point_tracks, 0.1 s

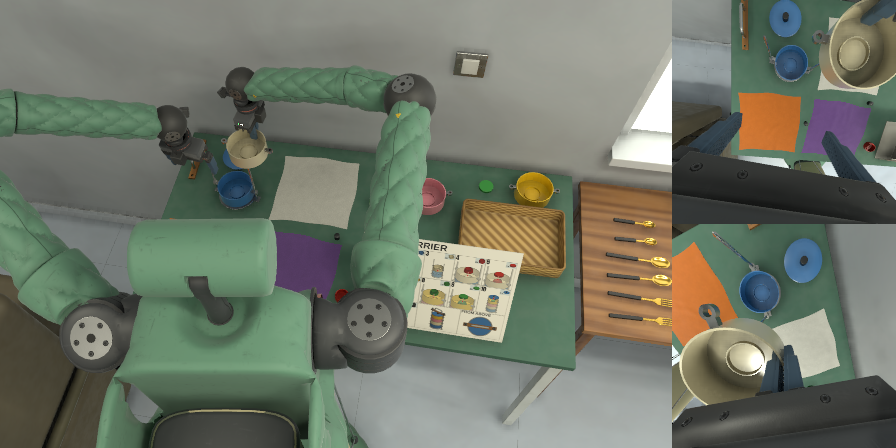R -241 -267 1784, 4 51 86, 31 -82 47, 3. L -390 -164 1659, 9 39 92, 95 23 -19, 110. Base. Camera 1672, -5 -51 -86
0: (246.7, 105.3, 1.681)
1: (252.1, 135.8, 1.778)
2: (255.1, 129.9, 1.789)
10: (179.4, 141.1, 1.549)
11: (215.1, 168.7, 1.647)
12: (172.2, 158.7, 1.671)
base: (0.000, 0.000, 0.000)

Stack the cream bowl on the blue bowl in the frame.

0: (230.1, 101.9, 1.694)
1: (236.4, 131.8, 1.792)
2: (239.1, 126.7, 1.802)
10: (179.5, 141.1, 1.550)
11: (215.2, 168.7, 1.647)
12: (172.3, 158.7, 1.672)
